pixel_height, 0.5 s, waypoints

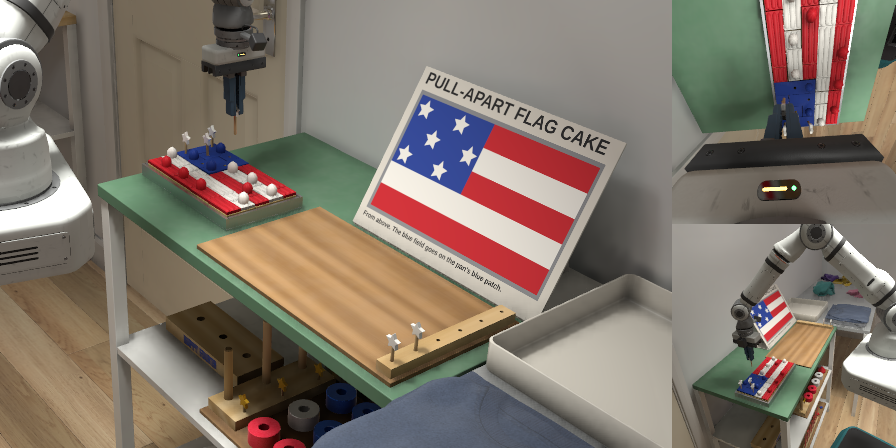R -156 659 1775, 2 100 -4, -77 -1 -63, 6. Base. Camera 803, 2 45 89, 100 -5 0

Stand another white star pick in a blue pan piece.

R228118113501500499494 B500500500
